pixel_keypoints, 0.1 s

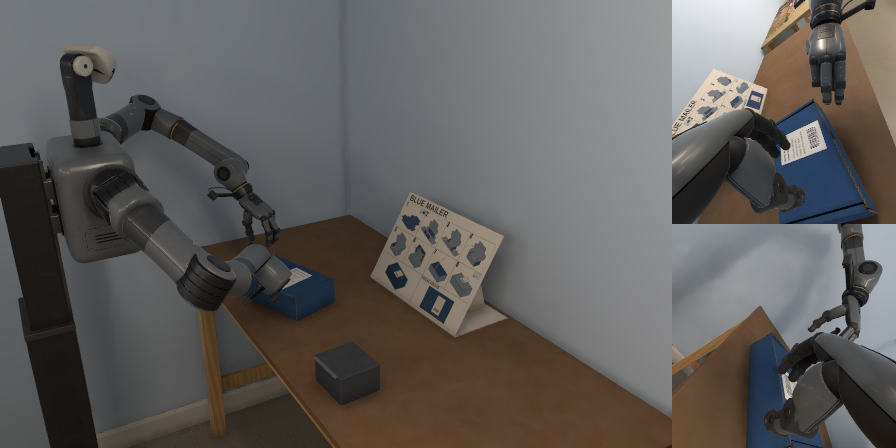R -183 186 1817, 16 62 77, -46 -64 61, 50, tips 17 14 123, 27 80 125, 6 80 124, -13 40 67. L -225 44 1957, 6 90 42, -86 -17 49, 50, tips 17 -13 124, 27 -80 125, 6 -80 125, -13 -40 67. Base. Camera 1759, -2 -93 -38

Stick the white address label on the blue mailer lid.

R430557489445611486437579491t500500500i500499500m500500500r500500500 L420465500414517501435524499t500500500i500501500m500501500r500500500 B500500500
